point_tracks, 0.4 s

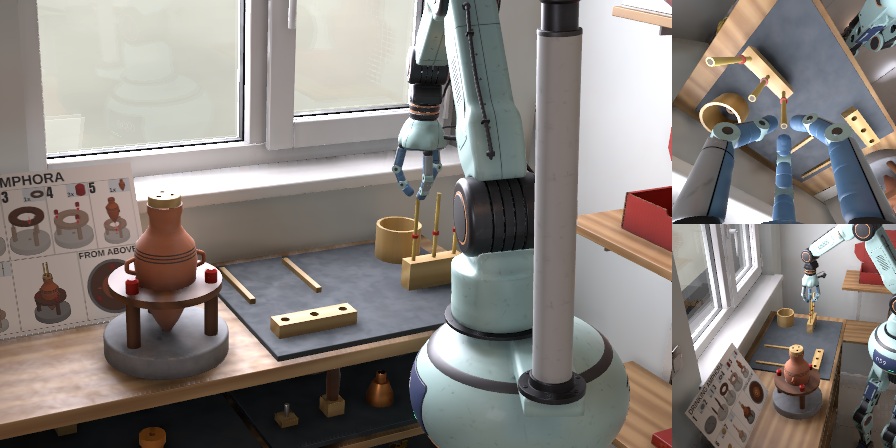R 166 -68 1945, -4 94 34, -72 21 -66, 18, tips 0 -17 146, 15 8 147, -14 8 147. Base. Camera 830, 4 -94 -35
0: (421.8, 130.9, 1.904)
1: (423.8, 187.3, 1.958)
2: (411.3, 190.7, 1.933)
3: (0.000, -0.017, 0.146)
4: (0.015, 0.008, 0.147)
5: (-0.014, 0.008, 0.147)
base: (0.000, 0.000, 0.000)

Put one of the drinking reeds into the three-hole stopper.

0: (421.0, 139.8, 1.911)
1: (423.4, 195.7, 1.964)
2: (410.8, 199.4, 1.939)
4: (0.015, 0.009, 0.147)
5: (-0.015, 0.009, 0.147)
